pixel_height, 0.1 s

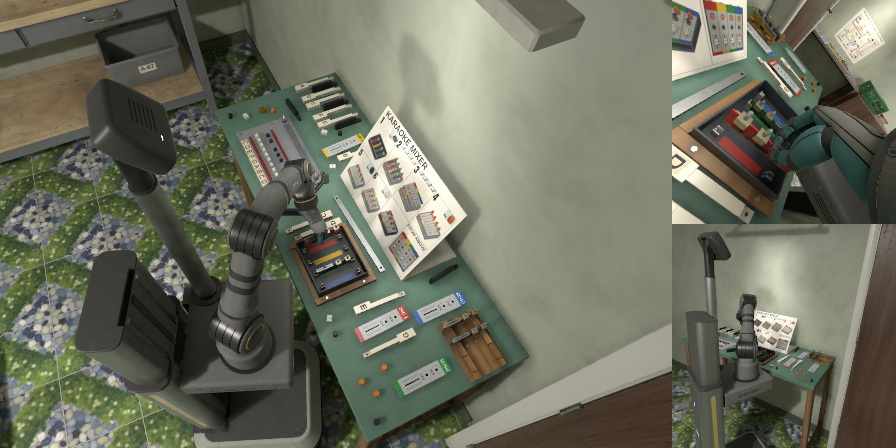R -38 1153 650, -3 100 5, 43 6 -90, 5, tips 12 31 104, 20 48 105, 5 48 105. Base. Camera 1247, 1 86 51, 100 -1 0

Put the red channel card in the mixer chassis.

R316237071501500501495t501516494i498492497m499491496 B500500500
